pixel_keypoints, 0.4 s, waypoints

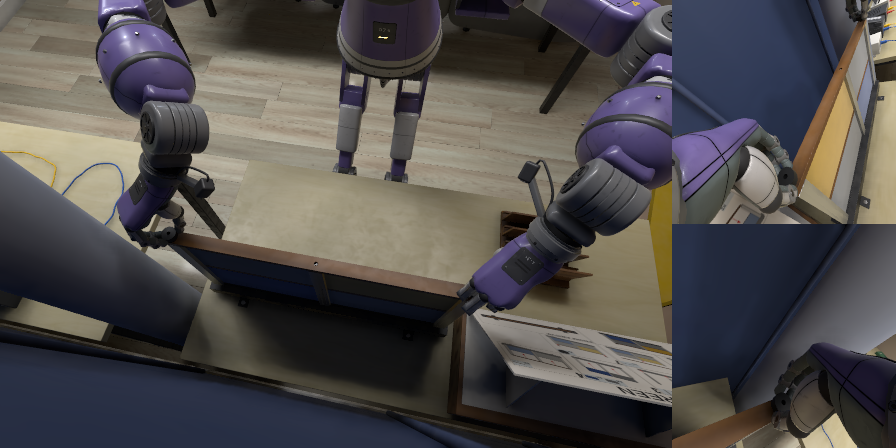R -290 16 654, 4 43 90, -87 46 -18, 17, tips 13 31 124, 24 63 124, 7 63 125, -10 38 59. L 224 103 591, 4 42 91, 76 -60 25, 17, tips 16 -32 124, 23 -65 125, 6 -62 124, -10 -38 59. Base. Camera 1657, -4 -42 -91

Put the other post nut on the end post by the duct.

R298463501341515494328511509t502514496i499494498m499492497r500500500 L668561501646593496635602506t501486495i499509497m500504498r500500500 B500500500
